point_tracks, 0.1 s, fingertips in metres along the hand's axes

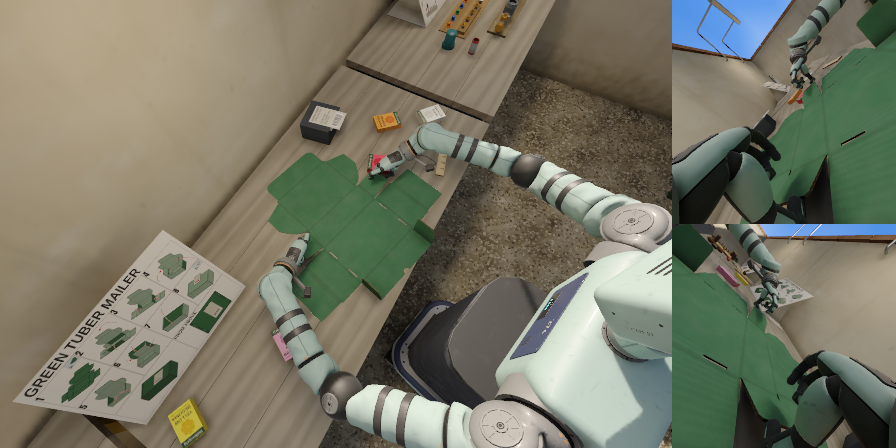R 141 -149 1039, -30 48 82, -89 16 -42, 29, tips 12 11 90, 13 68 91, 5 37 62. L -91 76 953, 14 4 99, -26 97 0, 30, tips 11 -10 91, 13 -69 91, 5 -37 62. Base. Camera 937, -4 -40 -92
0: (394.3, 153.7, 0.941)
1: (383.8, 177.2, 1.050)
2: (371.4, 178.6, 1.029)
3 thumb: (0.012, 0.011, 0.090)
4 index: (0.013, 0.068, 0.091)
5 middle: (0.005, 0.037, 0.062)
10: (294.0, 249.6, 0.834)
11: (302.7, 255.9, 0.952)
12: (307.0, 240.0, 0.953)
13 thumb: (0.011, -0.010, 0.091)
14 index: (0.013, -0.069, 0.091)
15 middle: (0.005, -0.037, 0.062)
base: (0.000, 0.000, 0.000)

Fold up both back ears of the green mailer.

0: (390.3, 154.8, 0.917)
1: (379.2, 178.9, 1.024)
2: (367.3, 180.1, 1.005)
3 thumb: (0.017, 0.014, 0.089)
5 middle: (0.005, 0.036, 0.063)
10: (299.1, 241.2, 0.822)
11: (307.7, 248.0, 0.941)
12: (311.6, 232.9, 0.941)
13 thumb: (0.017, -0.013, 0.089)
14 index: (0.012, -0.068, 0.091)
